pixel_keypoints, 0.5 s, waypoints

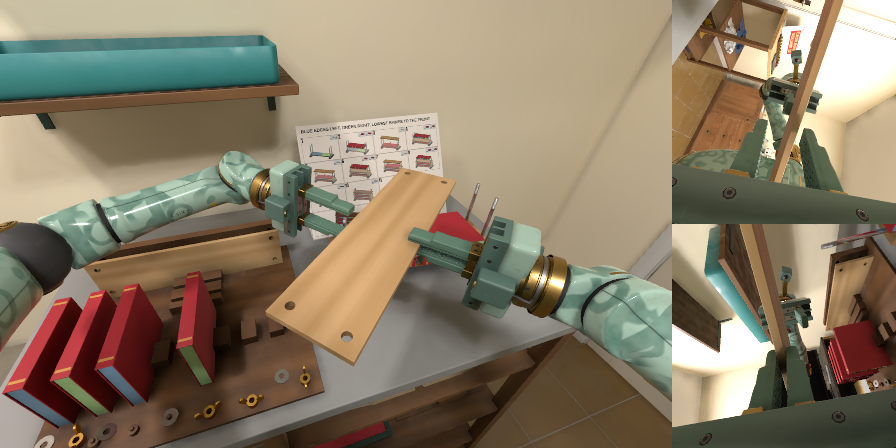R 108 23 377, -86 -31 41, 0 80 60, 7. L 10 -5 432, 87 36 -34, 9 -80 -60, 35. Base. Head 18 37. Camera 511, 0 -80 -60

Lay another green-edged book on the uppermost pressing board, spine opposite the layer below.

R661558621580493648578508633 L409461471476515603458545582 B500500500 E501500
